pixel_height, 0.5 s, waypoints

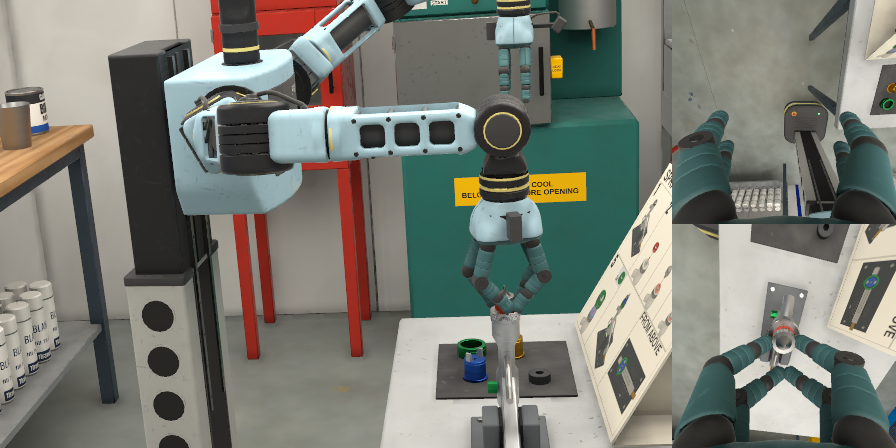R 178 489 1307, 0 100 0, 99 0 10, 19, tips 19 -18 130, 19 18 131, -19 6 127, -19 -6 127. L 300 350 2009, 0 100 0, -17 0 -98, 112, tips 19 66 131, 19 -66 131, -19 -66 131, -19 66 131. Base. Camera 693, -2 28 96, 100 7 0

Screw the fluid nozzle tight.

R507299205500499500510t500495500i500505500m500506500r500495500 L515088344500500500500 B500500500
